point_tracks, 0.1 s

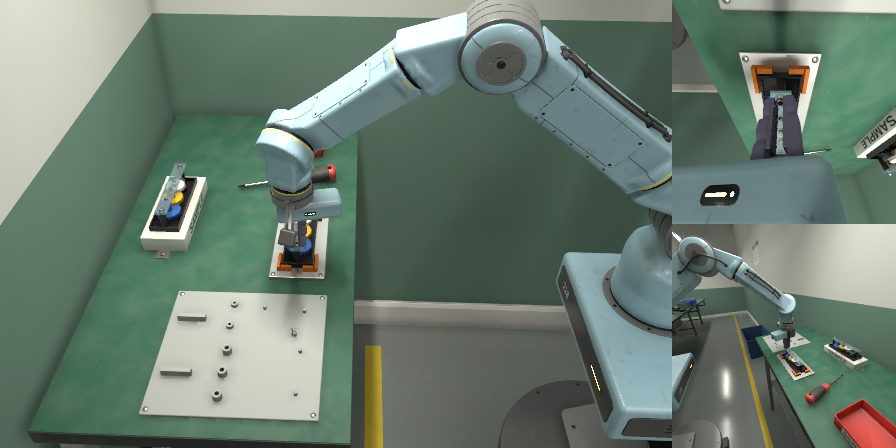R -70 26 1021, -1 76 65, -98 12 -15, 7. Base. Camera 741, 0 -76 -65
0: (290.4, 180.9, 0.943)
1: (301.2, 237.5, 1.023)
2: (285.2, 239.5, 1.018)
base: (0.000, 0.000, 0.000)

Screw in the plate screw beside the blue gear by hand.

0: (290.4, 180.8, 0.945)
1: (298.9, 239.3, 1.021)
2: (287.7, 237.0, 1.025)
